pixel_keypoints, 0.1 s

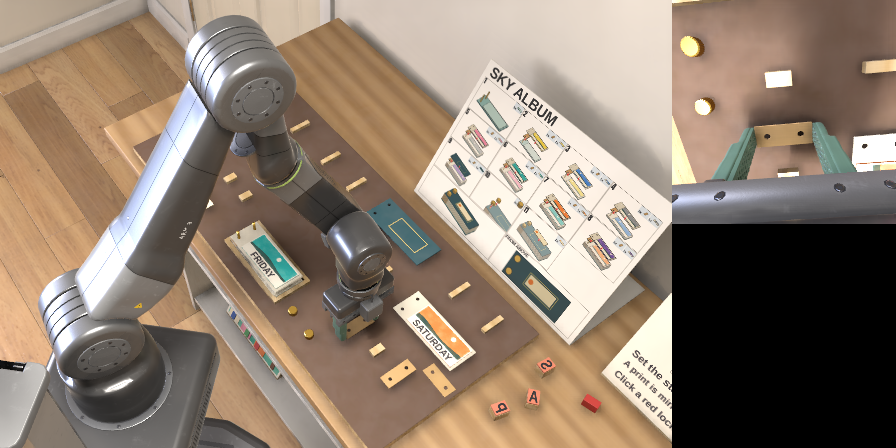R 36 167 1342, 0 60 80, 81 -47 35, 57. Base. Camera 1208, 0 -60 -80

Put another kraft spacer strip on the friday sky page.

R522588499503661499537628498 B500500500
